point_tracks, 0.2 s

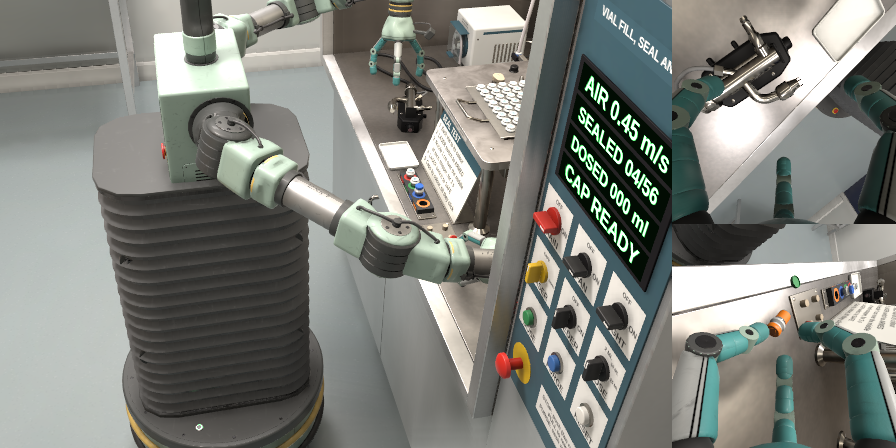R 264 71 1600, -43 -1 90, 58 -77 27, 34, tips 0 -25 146, 22 12 147, -21 13 147. L 157 -392 2027, -3 91 42, -7 41 -91, 121, tips 0 68 147, 59 -34 147, -59 -34 147. Base. Camera 1093, 1 -78 -62
0: (499.4, 260.7, 1.491)
1: (456.3, 267.8, 1.592)
2: (470.3, 247.4, 1.607)
3: (0.000, -0.025, 0.146)
4: (0.022, 0.012, 0.147)
5: (-0.021, 0.013, 0.147)
10: (398.2, 26.0, 1.977)
11: (395.4, 79.2, 1.963)
12: (395.4, 66.4, 2.090)
13: (0.000, 0.068, 0.147)
14: (0.059, -0.034, 0.147)
15: (-0.059, -0.034, 0.147)
base: (0.000, 0.000, 0.000)

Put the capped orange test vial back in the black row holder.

0: (500.1, 264.1, 1.493)
1: (456.1, 269.1, 1.594)
2: (471.1, 249.3, 1.608)
3: (0.000, -0.025, 0.147)
4: (0.022, 0.013, 0.147)
10: (398.2, 26.0, 1.977)
11: (395.3, 79.2, 1.963)
12: (395.3, 66.4, 2.091)
13: (0.000, 0.069, 0.146)
14: (0.059, -0.033, 0.147)
15: (-0.059, -0.035, 0.147)
